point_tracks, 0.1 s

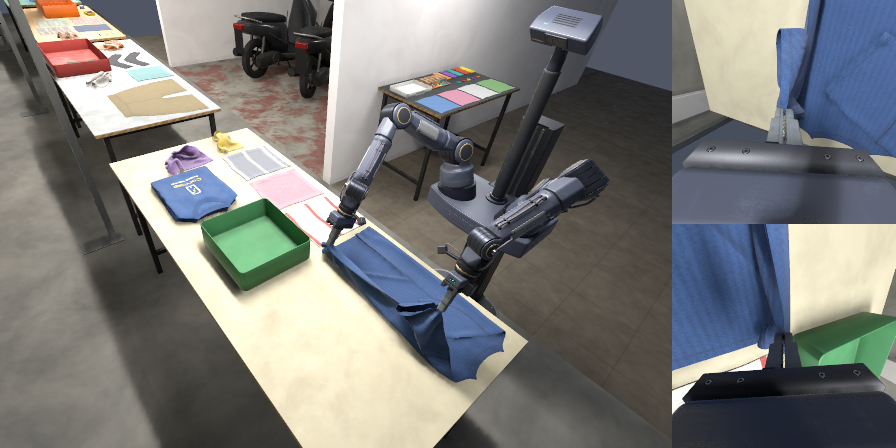R -20 67 1403, -42 85 32, -64 -3 -77, 3. L 309 240 1063, -38 85 37, 67 -2 74, 2. Base. Camera 1045, 8 -76 -64
0: (343.5, 213.7, 1.365)
1: (331.8, 240.6, 1.412)
2: (327.9, 240.6, 1.395)
10: (463.2, 272.9, 1.018)
11: (443.6, 305.2, 1.071)
12: (440.1, 306.7, 1.054)
base: (0.000, 0.000, 0.000)

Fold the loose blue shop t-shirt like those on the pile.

0: (345.4, 213.4, 1.372)
1: (332.8, 240.2, 1.415)
2: (329.4, 240.0, 1.400)
10: (467.2, 270.8, 1.034)
11: (446.8, 303.2, 1.083)
12: (443.9, 304.2, 1.067)
